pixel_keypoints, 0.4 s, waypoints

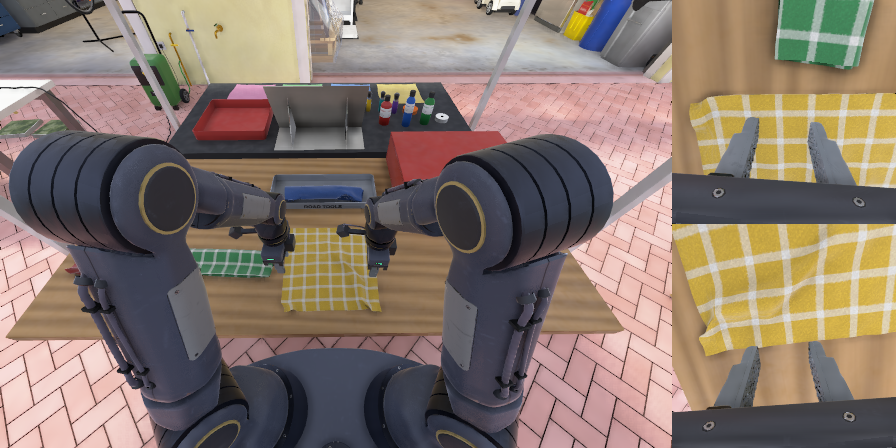R 101 113 688, 0 62 78, 4 -78 62, 42. L -149 105 695, 0 62 78, 5 -78 62, 42. Base. Head 0 52. Camera 692, 0 -62 -78

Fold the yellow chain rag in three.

R539546555535592549534563546 L445544545453562538450591540
